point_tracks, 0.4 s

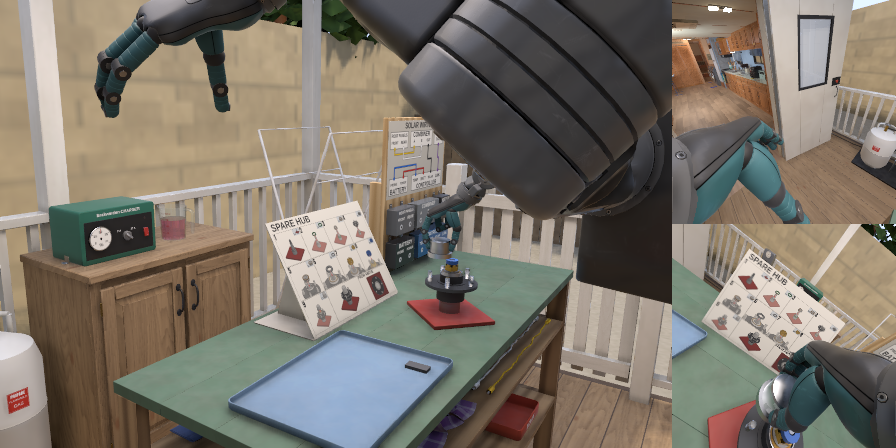R 267 54 1421, -1 98 21, -84 -13 53, 43, tips 15 18 124, 24 76 125, 6 76 125, -11 43 55. L -174 -131 578, -30 77 56, 85 -5 52, 96, tips 15 12 123, 21 -106 124, 4 -106 125, -13 -107 122. Base. Camera 1421, 2 -98 -21
0: (442.2, 197.6, 1.396)
1: (451.3, 245.8, 1.405)
2: (428.3, 242.2, 1.438)
3: (0.015, 0.018, 0.124)
4: (0.024, 0.076, 0.125)
5: (0.006, 0.076, 0.125)
6: (-0.011, 0.043, 0.055)
10: (184.2, -20.2, 0.511)
11: (220.9, 100.7, 0.609)
12: (108.0, 93.3, 0.548)
13: (0.015, 0.012, 0.123)
14: (0.021, -0.106, 0.124)
15: (0.004, -0.106, 0.125)
16: (-0.013, -0.107, 0.122)
base: (0.000, 0.000, 0.000)

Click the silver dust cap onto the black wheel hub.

0: (454.8, 199.9, 1.434)
1: (460.9, 246.5, 1.446)
2: (443.7, 243.7, 1.473)
3: (0.018, 0.054, 0.113)
4: (0.022, 0.055, 0.120)
5: (0.006, 0.057, 0.119)
10: (184.2, -20.3, 0.511)
11: (220.8, 100.6, 0.609)
12: (107.9, 93.2, 0.548)
